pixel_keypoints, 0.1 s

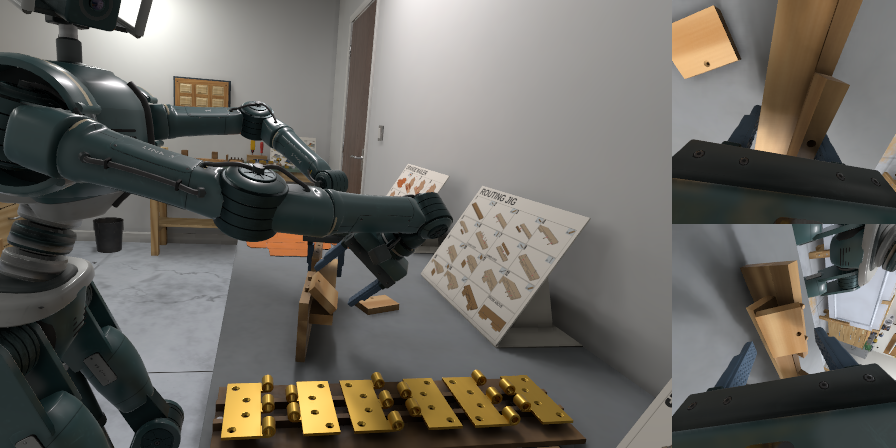R 4 106 810, -71 57 41, -67 -73 -14, 80. L -27 110 1061, -8 97 22, -100 -8 1, 58. Base. Camera 401, 7 -97 -22

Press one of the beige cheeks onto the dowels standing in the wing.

R541542512510623511474566512 L492495500481567500496568501 B500500500
